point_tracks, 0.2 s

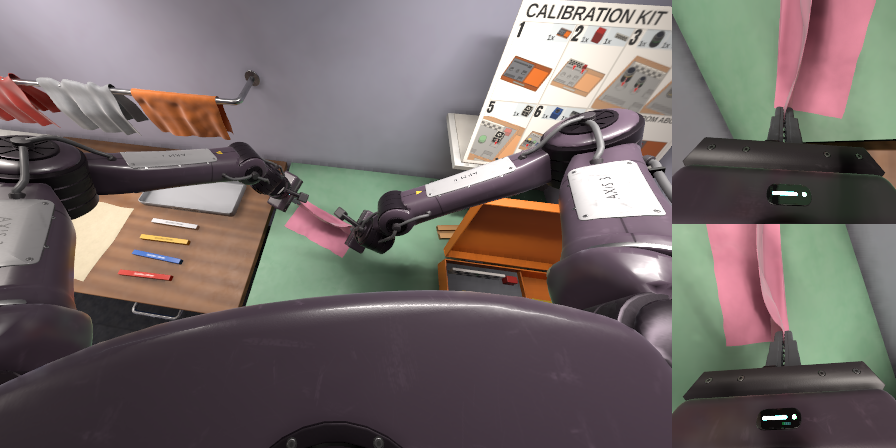R 59 14 711, -15 -6 99, 50 -87 2, 2. L -129 -81 766, 24 17 96, -50 87 -3, 2. Base. Head -6 62. Camera 712, 0 -47 -88
0: (364.3, 231.2, 0.593)
1: (352.0, 230.5, 0.711)
2: (355.4, 224.6, 0.711)
10: (280.7, 188.3, 0.651)
11: (295.5, 202.1, 0.765)
12: (298.8, 196.6, 0.766)
base: (0.000, 0.000, 0.000)
head: (-0.101, 1.079)

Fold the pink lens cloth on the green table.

0: (359.9, 240.2, 0.601)
1: (350.0, 235.3, 0.720)
2: (353.0, 229.9, 0.719)
10: (277.0, 197.7, 0.660)
11: (294.1, 207.0, 0.775)
12: (296.8, 201.8, 0.773)
